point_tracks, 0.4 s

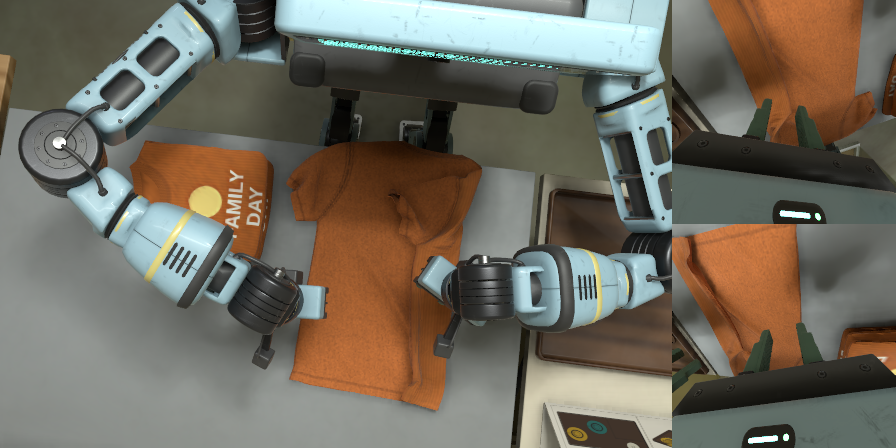R -49 125 1066, 23 12 97, -97 -4 23, 34. L 158 106 1057, -18 9 98, -79 -60 -9, 34. Base. Camera 2002, 0 -11 -99
0: (281.8, 299.4, 0.950)
1: (320.9, 301.3, 1.059)
2: (288.6, 299.1, 1.072)
10: (460.6, 290.0, 0.939)
11: (420.2, 279.2, 1.054)
12: (446.6, 299.2, 1.059)
base: (0.000, 0.000, 0.000)

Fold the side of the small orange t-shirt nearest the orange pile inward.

0: (279.9, 332.3, 0.952)
1: (315.3, 331.6, 1.064)
2: (282.7, 329.0, 1.074)
10: (450.6, 239.3, 0.948)
11: (412.1, 234.0, 1.064)
12: (438.8, 253.4, 1.069)
